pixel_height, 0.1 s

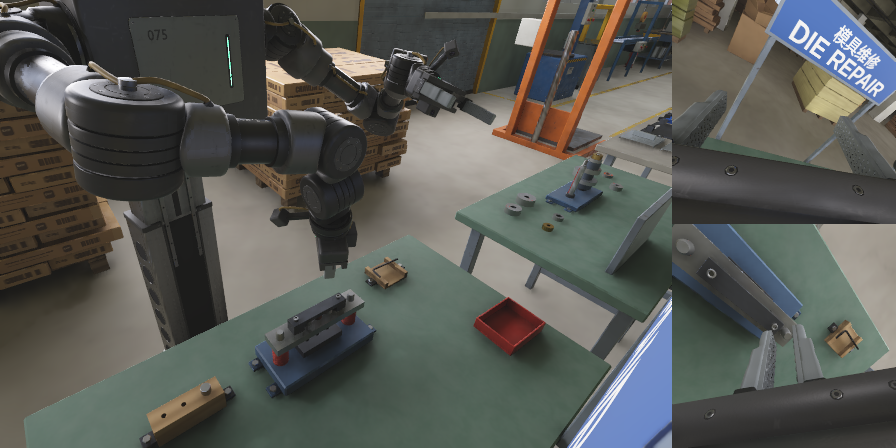R 14 462 545, 2 96 28, -15 -27 95, 18. L 252 185 674, 43 7 -90, -84 -34 -43, 110. Base. Camera 670, 3 55 83, 100 -6 0

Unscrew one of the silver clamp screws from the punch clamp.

R338276176473533507500 L468108485500500500500 B500500500
